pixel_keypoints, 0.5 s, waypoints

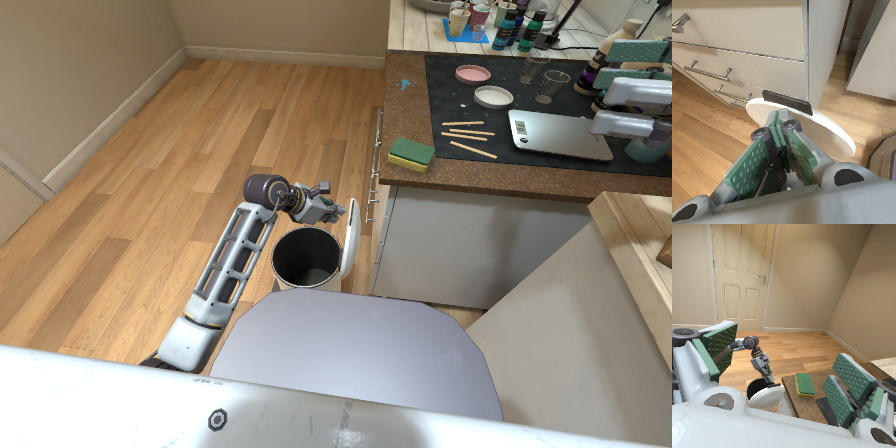R 287 -152 314, -84 -30 46, 53 -63 56, 112. L -1 -28 775, 61 17 78, 49 70 -53, 0. Camera 1215, 0 -60 -80

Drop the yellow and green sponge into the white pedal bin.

R895304499761327500764260499 L466408350507452355485422407
